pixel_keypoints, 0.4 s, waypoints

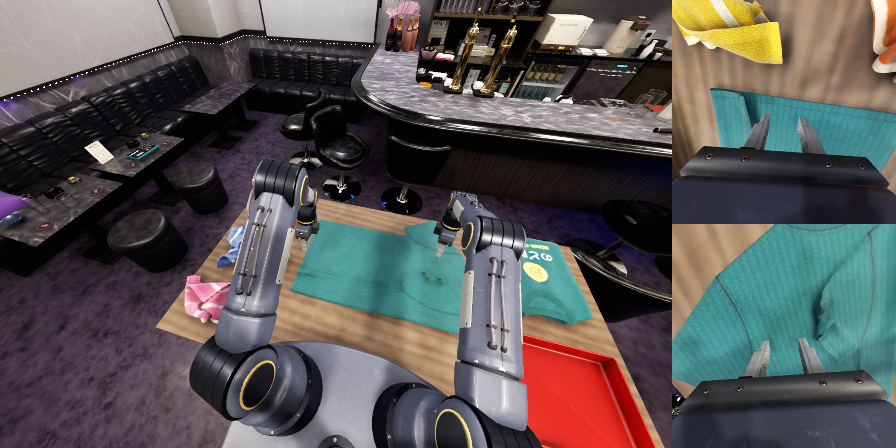R 404 101 878, -5 78 63, -45 54 -71, 41. L -114 82 896, -5 77 63, 26 -60 76, 41. Base. Camera 818, 0 -64 -76

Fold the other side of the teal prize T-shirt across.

R612494531602515541600530552 L473490521477510532473527543 B500500500
